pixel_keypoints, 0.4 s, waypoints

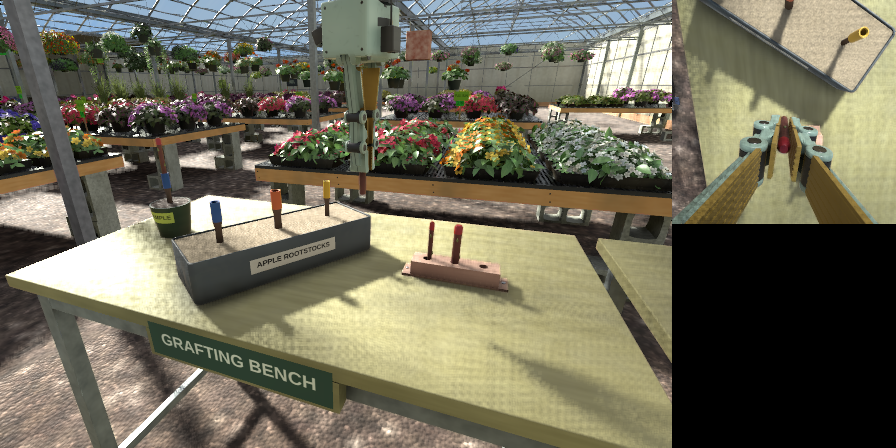R 48 -119 644, 3 93 36, 53 -32 79, 11. Camera 1173, -2 -93 -36

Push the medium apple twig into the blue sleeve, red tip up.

R437271500440380503445377494
